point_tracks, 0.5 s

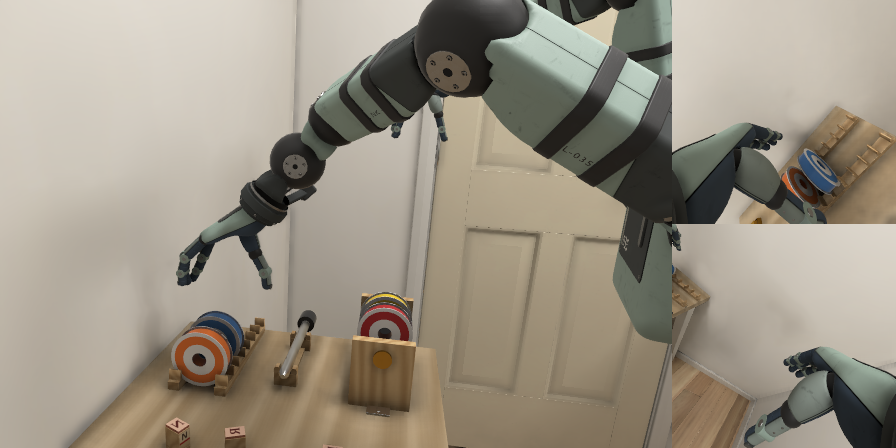R 168 -180 977, -5 97 25, -93 -14 34, 81, tips 13 -10 103, 18 89 104, 3 90 105, -11 90 102. L -151 80 678, -5 97 25, 99 8 -12, 81, tips 13 16 100, 17 -93 103, 3 -95 102, -10 -96 99. Base. Camera 1186, 5 -97 -25
0: (424.1, 71.6, 0.948)
1: (443.4, 135.6, 0.960)
2: (394.1, 132.0, 0.994)
3: (0.013, -0.010, 0.103)
4: (0.018, 0.089, 0.104)
5: (0.003, 0.090, 0.105)
6: (-0.011, 0.090, 0.102)
10: (226.7, 195.8, 0.648)
11: (261.9, 283.4, 0.672)
12: (192.7, 276.5, 0.684)
13: (0.013, 0.016, 0.100)
14: (0.017, -0.093, 0.103)
15: (0.003, -0.095, 0.102)
16: (-0.010, -0.096, 0.099)
base: (0.000, 0.000, 0.000)

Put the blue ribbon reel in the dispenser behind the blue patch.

0: (424.2, 71.6, 0.948)
1: (443.6, 135.6, 0.960)
2: (394.2, 131.9, 0.994)
10: (214.8, 214.1, 0.655)
11: (249.8, 300.2, 0.680)
12: (181.3, 292.8, 0.691)
13: (0.013, 0.016, 0.101)
14: (0.018, -0.096, 0.101)
